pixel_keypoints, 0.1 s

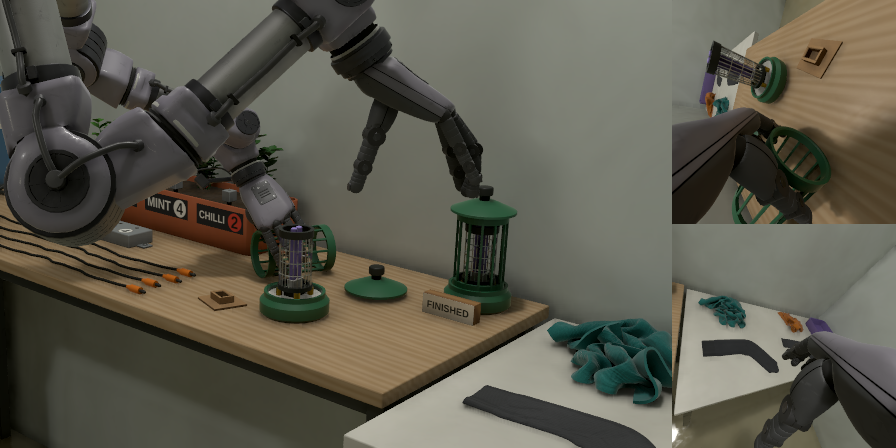R 80 -44 1057, -3 97 25, 99 0 13, 96, tips 15 -12 123, 26 105 124, 5 106 125, -16 106 122, -40 102 103. L -110 50 1826, 26 77 58, -43 -44 79, 96, tips 15 8 124, 26 -102 125, 5 -102 125, -16 -102 122, -39 -97 105. Base. Camera 1362, 4 -97 -25

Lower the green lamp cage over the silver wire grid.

L420462500427516501453562499t500500500i500500500m500500500r500500500l500500500 B500500500
